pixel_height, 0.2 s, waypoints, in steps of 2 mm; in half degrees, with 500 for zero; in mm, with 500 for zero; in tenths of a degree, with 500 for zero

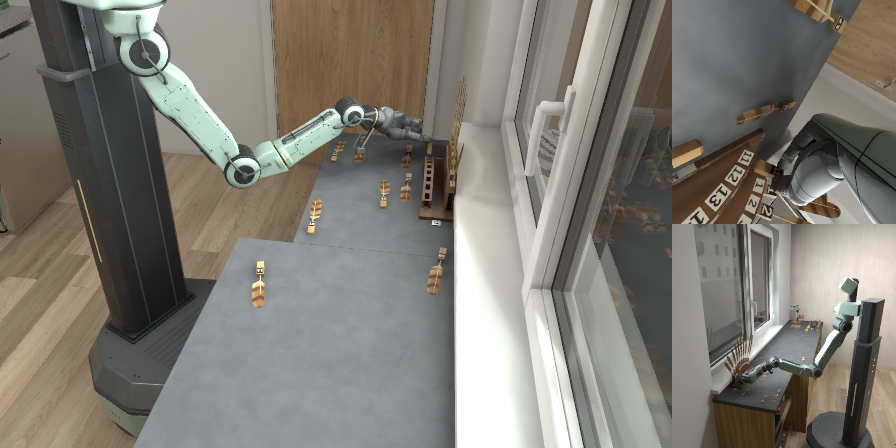R 276 794 1591, 95 19 -25, 17 37 91, 2, tips 20 41 148, 22 70 150, 8 54 75, -13 52 67. Base. Camera 1643, 0 57 82, 100 -1 0

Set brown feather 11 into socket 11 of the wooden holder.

R425138424500500500498t501507498i501492497m500500500r500500500 B500500500
